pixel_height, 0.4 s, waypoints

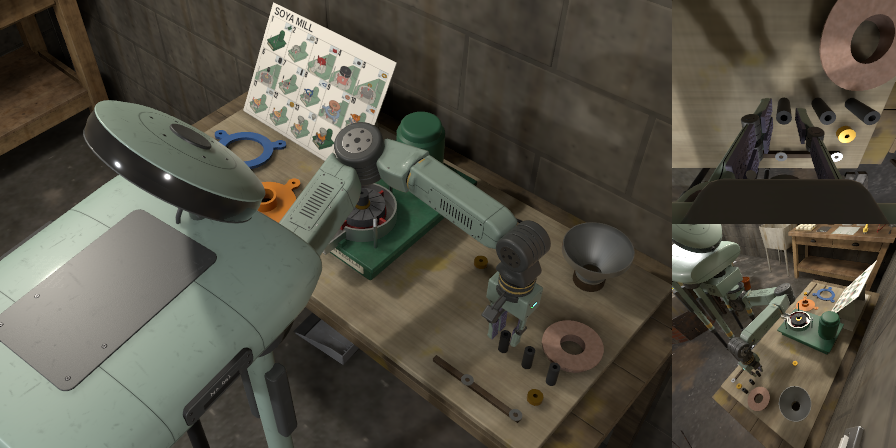R 269 1209 857, 0 100 0, 72 0 -70, 30. Base. Camera 1285, -4 72 69, 100 5 0

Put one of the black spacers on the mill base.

R506331076500500500470 B500500500
